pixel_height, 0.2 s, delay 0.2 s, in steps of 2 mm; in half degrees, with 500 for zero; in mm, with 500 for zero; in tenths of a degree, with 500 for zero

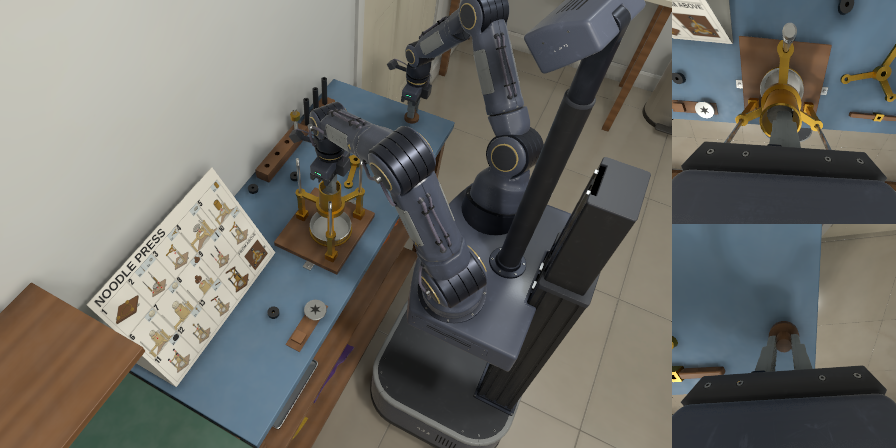R 235 1244 1349, 0 100 0, 48 0 88, 20. L -19 1084 905, 0 100 0, 49 0 87, 0. Base. Camera 2077, -1 81 59, 100 1 0

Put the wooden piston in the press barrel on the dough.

R412110416500500500480 L330185497500500500501
